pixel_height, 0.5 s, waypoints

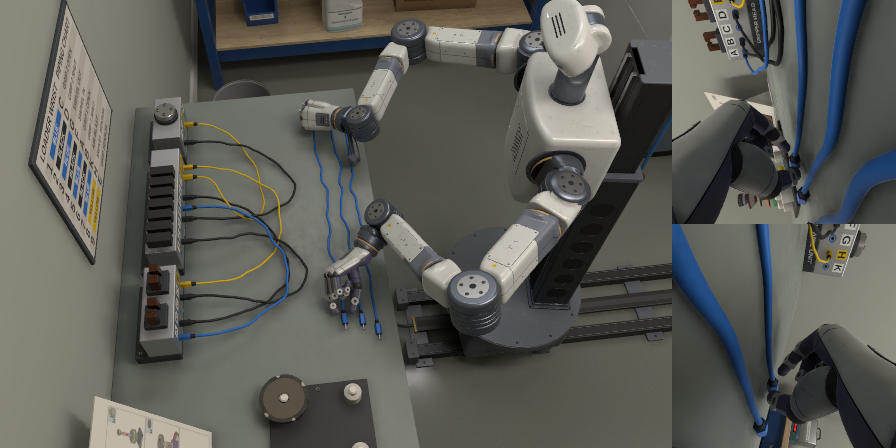R -86 1304 1267, -17 54 82, -99 -9 -14, 10, tips 15 29 124, 16 65 125, 6 44 74, -10 40 66, -22 39 59. L -3 1304 670, 6 54 -84, 99 9 13, 9, tips 15 -29 125, 15 -64 125, 6 -43 74, -10 -40 66, -21 -39 59. Base. Camera 1322, -1 82 57, 100 2 0

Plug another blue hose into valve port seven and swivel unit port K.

R311117007500500500501t502499499i500500500m500500499r500500500l500500500 L343310006500500500501t502501499i500500500m500500500r500500500l500500500
